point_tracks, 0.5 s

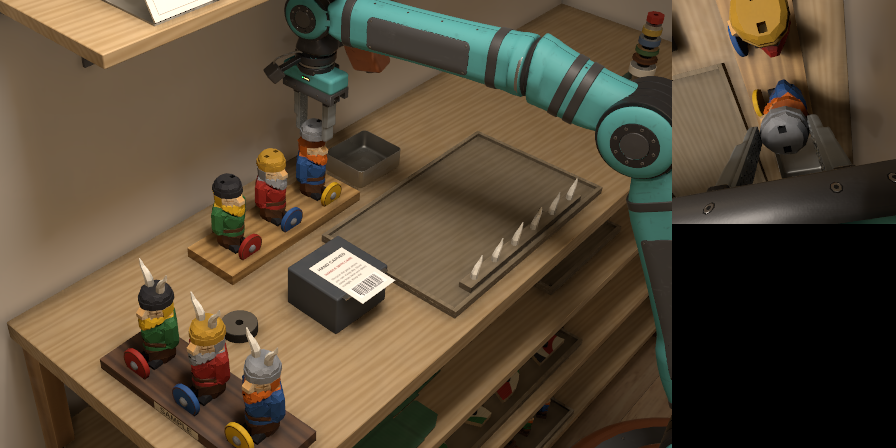R -38 -171 1666, -3 79 61, -75 -42 51, 50. Base. Camera 1043, 3 -79 -61
0: (314.7, 65.3, 1.593)
1: (328.2, 133.5, 1.649)
2: (298.9, 118.7, 1.684)
base: (0.000, 0.000, 0.000)

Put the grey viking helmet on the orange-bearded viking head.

0: (312.0, 66.5, 1.595)
1: (323.7, 133.6, 1.653)
2: (297.7, 120.5, 1.684)
